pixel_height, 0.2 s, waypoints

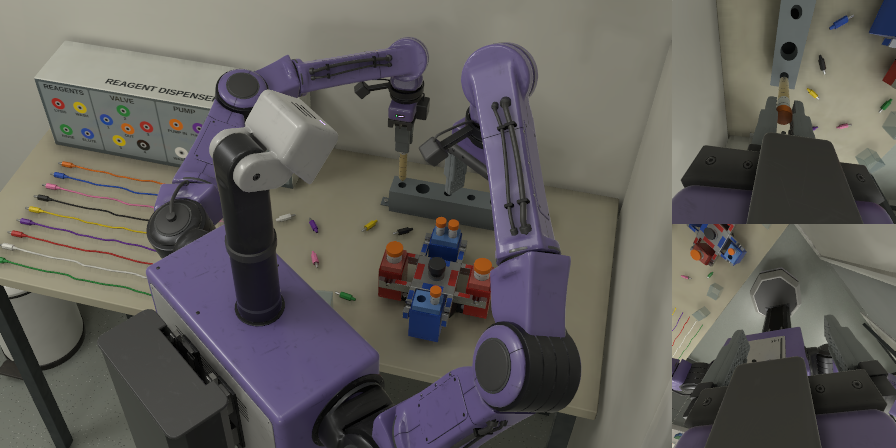R 177 854 845, 0 100 0, 63 0 -78, 94. L 113 1228 1397, 0 100 0, -28 0 -96, 19. Base. Camera 1414, -2 72 69, 100 2 0

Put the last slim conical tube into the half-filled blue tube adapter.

R482202560 L405122250500500500492 B500500500
